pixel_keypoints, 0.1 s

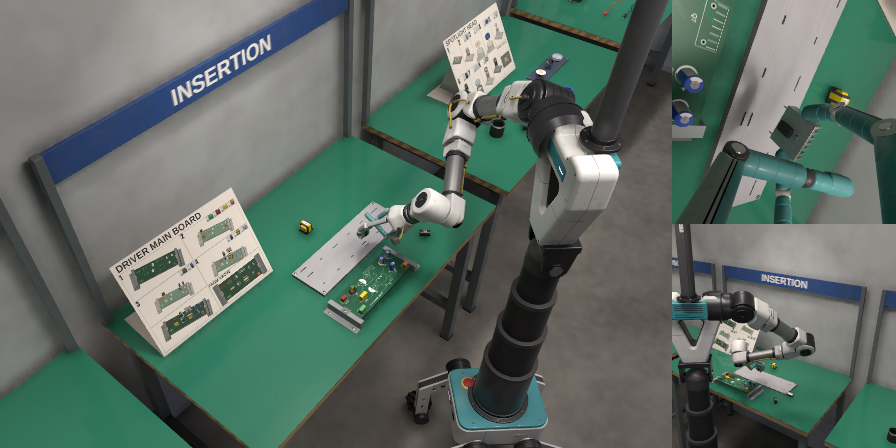R 99 28 1936, -55 27 79, -50 -86 -5, 59, tips 0 53 154, 25 12 203, -24 12 203. Base. Camera 1513, 0 -70 -71

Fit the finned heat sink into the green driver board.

R562536475541557479530531475t500500500i492499499m508498498
